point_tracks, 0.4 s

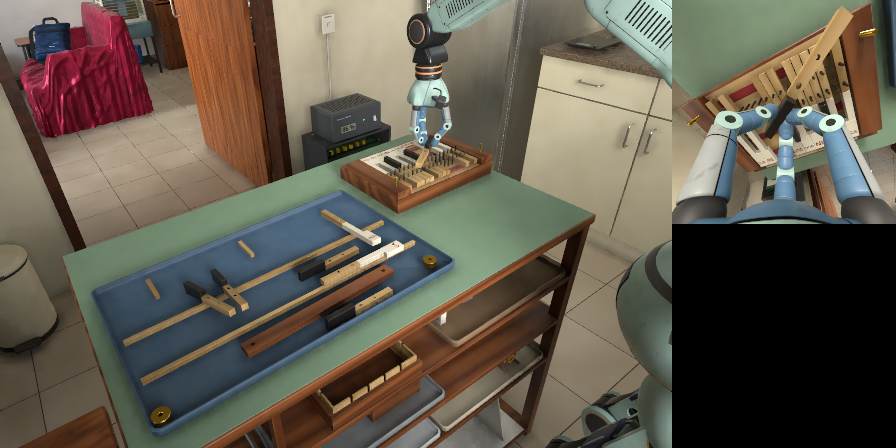R 221 -203 1152, 7 87 48, -93 -12 36, 6, tips 0 -16 147, 6 6 144, -6 7 144. Base. Camera 1415, -5 -84 -55
0: (427.1, 89.5, 1.094)
1: (431.4, 139.7, 1.147)
2: (420.7, 139.1, 1.156)
3: (0.000, -0.016, 0.147)
4: (0.006, 0.006, 0.144)
5: (-0.006, 0.007, 0.144)
base: (0.000, 0.000, 0.000)

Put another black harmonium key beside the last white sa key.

0: (435.0, 81.4, 1.153)
1: (438.8, 127.1, 1.219)
2: (431.8, 128.9, 1.215)
3: (0.000, -0.001, 0.139)
4: (-0.005, -0.003, 0.135)
5: (0.007, -0.003, 0.135)
